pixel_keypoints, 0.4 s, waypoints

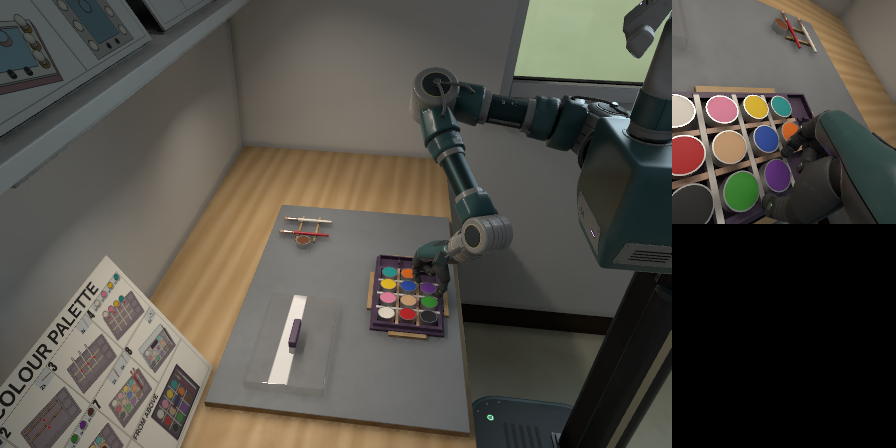R 204 136 1119, -2 82 57, -61 -46 65, 28, tips 15 17 124, 15 77 125, 7 44 73, -10 41 64, -22 40 57. Base. Camera 798, 1 -82 -57

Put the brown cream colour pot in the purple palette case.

R599519495599592497585576493t500500500i500499500m500500501r500500503l500500501 B500500500
